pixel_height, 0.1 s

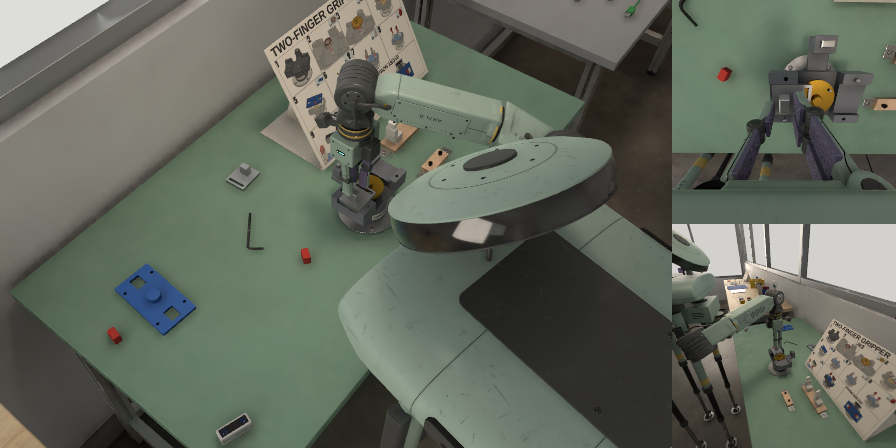R 35 1031 869, 0 100 0, 61 0 79, 23. Base. Camera 1173, 0 80 60, 100 0 0

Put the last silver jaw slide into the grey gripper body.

R341171158500499500500 B500500500
